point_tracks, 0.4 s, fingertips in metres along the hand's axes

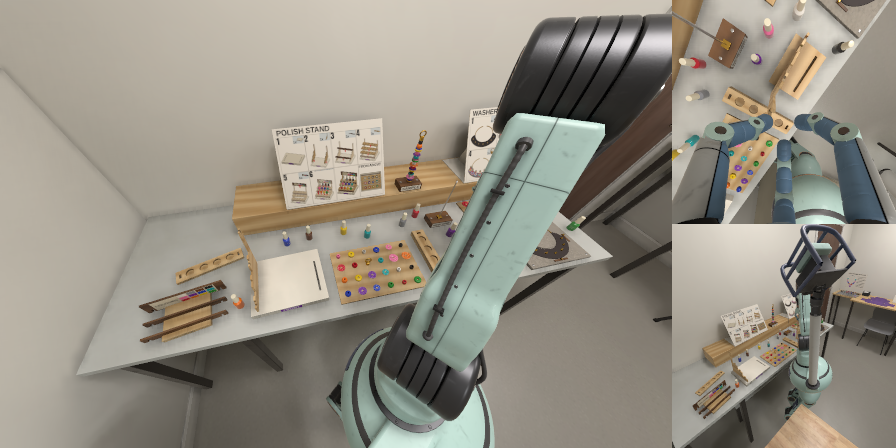R 455 -44 691, 14 63 76, 25 72 -64, 29, tips 0 -23 147, 19 11 147, -19 11 146. Base. Head -43 49. Camera 1557, 0 -66 -75
0: (498.6, 178.2, 0.600)
1: (477.2, 203.3, 0.707)
2: (488.0, 214.2, 0.675)
3 thumb: (0.000, -0.023, 0.147)
4 index: (0.019, 0.011, 0.147)
5 middle: (-0.019, 0.011, 0.146)
base: (0.000, 0.000, 0.000)
head: (-0.751, 0.851)

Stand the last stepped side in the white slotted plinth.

0: (510.9, 189.0, 0.668)
1: (490.5, 210.1, 0.775)
2: (500.2, 220.5, 0.744)
head: (-0.749, 0.851)
